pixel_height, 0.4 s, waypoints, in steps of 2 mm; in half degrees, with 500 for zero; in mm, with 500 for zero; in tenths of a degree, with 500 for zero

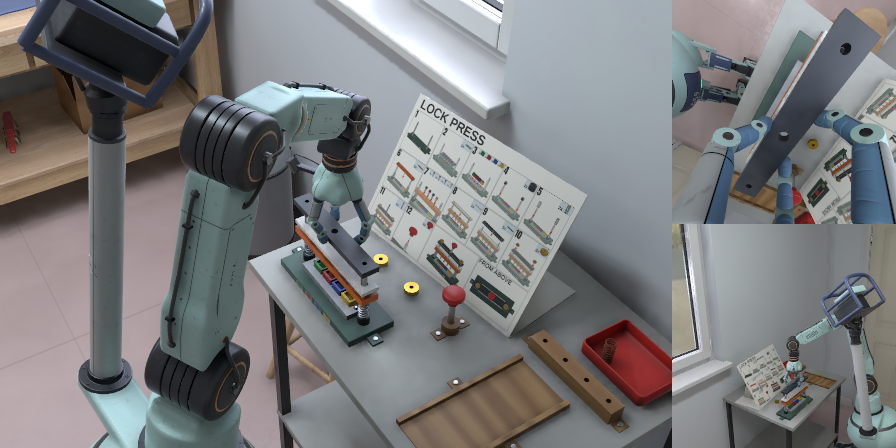R -6 1025 1164, -5 100 -3, 85 6 53, 58, tips 0 -23 151, 37 23 147, -37 23 147. Base. Camera 1990, 0 65 76, 100 0 0

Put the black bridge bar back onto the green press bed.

R334236475500500500485t500518493i494486498m505487498
